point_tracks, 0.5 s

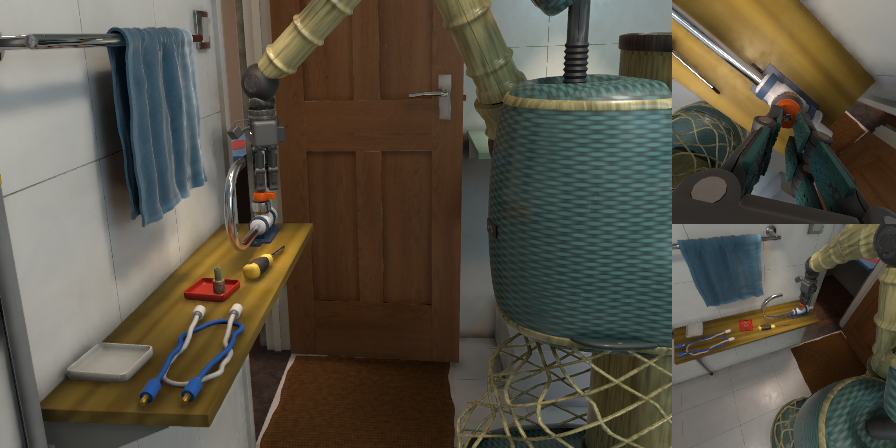R -166 -100 1565, 3 96 28, -28 -26 92, 16. Base. Camera 457, -4 -96 -27
0: (261.9, 130.3, 1.531)
1: (266.2, 182.5, 1.548)
2: (263.5, 179.4, 1.581)
base: (0.000, 0.000, 0.000)

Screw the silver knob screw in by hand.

0: (257.6, 129.1, 1.542)
1: (267.9, 179.5, 1.571)
2: (253.6, 179.3, 1.579)
